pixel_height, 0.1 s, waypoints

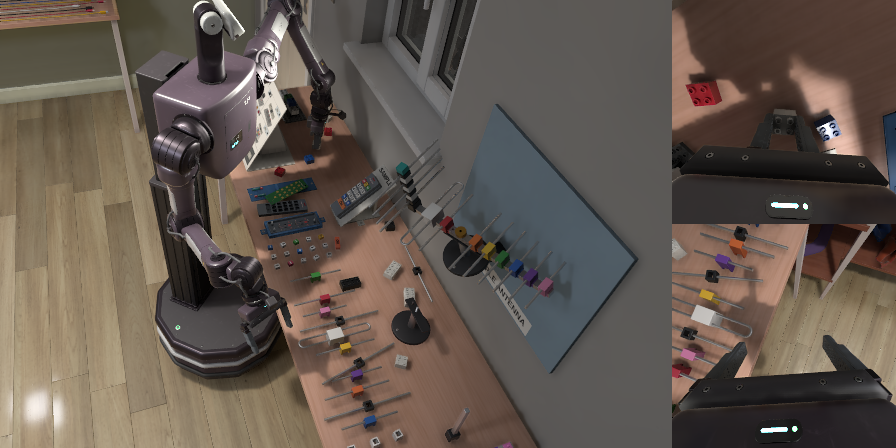R -56 1339 823, 34 88 -34, -71 0 -71, 110. L 51 1409 1755, 0 100 0, -15 0 -99, 30. Base. Camera 1448, 6 73 68, 100 -9 0

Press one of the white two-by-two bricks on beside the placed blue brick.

R271335109500500501500 L314128089500512500490 B500500500
